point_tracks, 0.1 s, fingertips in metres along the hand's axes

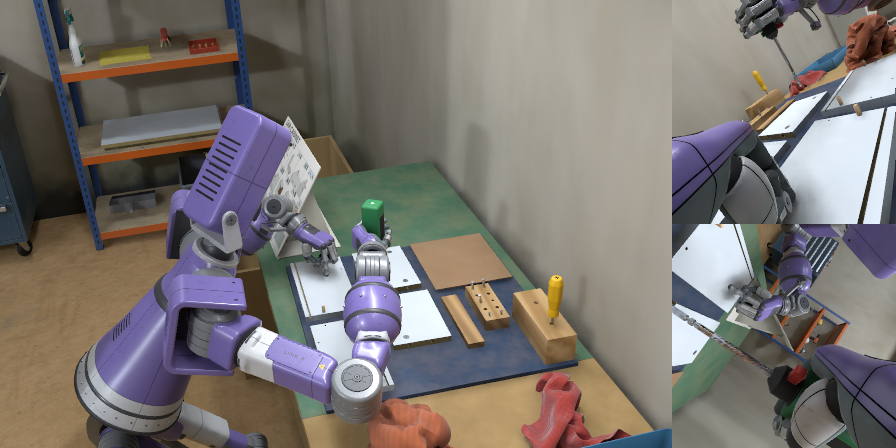R 119 18 1803, 63 -36 69, -77 -24 59, 0, tips 16 43 120, 21 57 121, 4 48 121, -13 52 118. L -27 129 2061, 29 93 23, -78 9 61, 0, tips 21 -44 80, 17 -47 124, 6 -44 74, -10 -40 66. Base. Camera 1999, -6 -87 -49
0: (354.3, 250.2, 1.720)
1: (389.1, 231.8, 1.797)
2: (382.2, 229.7, 1.809)
3 thumb: (0.016, 0.043, 0.120)
4 index: (0.021, 0.057, 0.121)
5 middle: (0.004, 0.048, 0.121)
6 ring: (-0.013, 0.052, 0.118)
10: (311.4, 229.8, 2.033)
11: (322.0, 271.2, 2.067)
12: (327.7, 270.8, 2.055)
13 thumb: (0.021, -0.044, 0.080)
14 index: (0.017, -0.047, 0.124)
15 middle: (0.006, -0.044, 0.074)
16 ring: (-0.010, -0.040, 0.066)
base: (0.000, 0.000, 0.000)

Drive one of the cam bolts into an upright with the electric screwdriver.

0: (338.4, 246.5, 1.741)
1: (369.2, 227.3, 1.825)
2: (362.1, 225.7, 1.836)
3 thumb: (0.018, 0.075, 0.102)
4 index: (0.020, 0.043, 0.116)
5 middle: (0.005, 0.040, 0.118)
6 ring: (-0.012, 0.050, 0.117)
10: (311.7, 232.2, 2.037)
11: (321.9, 273.6, 2.071)
12: (327.7, 273.2, 2.059)
13 thumb: (0.021, -0.044, 0.081)
14 index: (0.017, -0.048, 0.125)
